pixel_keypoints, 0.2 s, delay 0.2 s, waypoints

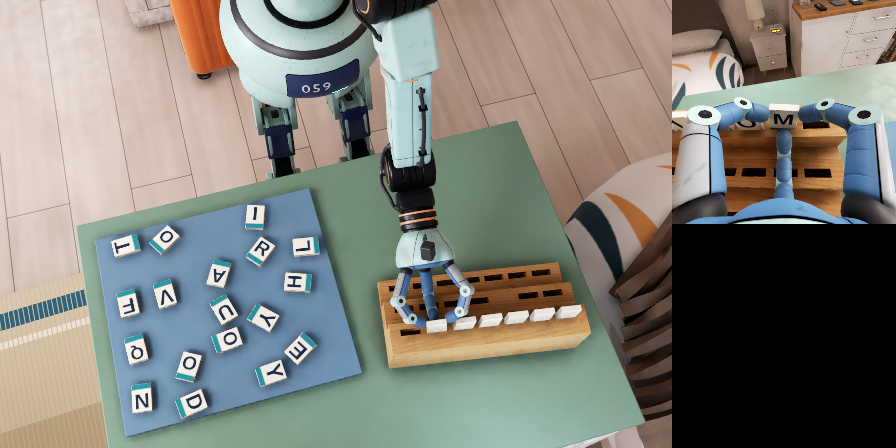R 158 157 1219, 16 99 -5, -83 16 53, 29, tips 0 -26 133, 22 13 133, -15 8 129. Base. Camera 1291, 0 -41 -91

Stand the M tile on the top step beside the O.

R593532492609643510589643501t500501499i499498499m500500500 B500500500
